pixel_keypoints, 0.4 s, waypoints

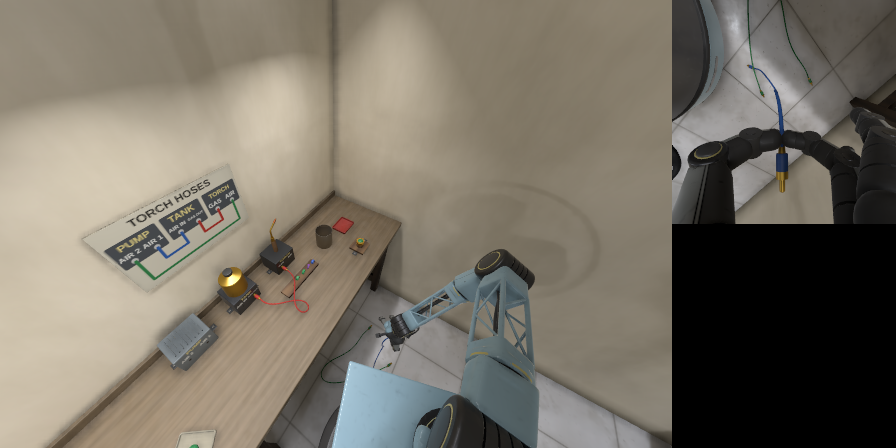R 294 601 1200, 2 58 82, -15 -81 57, 0, tips 0 -14 158, 30 95 176, 0 7 162, -30 94 177. Base. Head 15 45. Camera 1753, 0 -71 -71

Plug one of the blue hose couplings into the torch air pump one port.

R559655477t500512493i500500500m500479486r500500500 B500500500
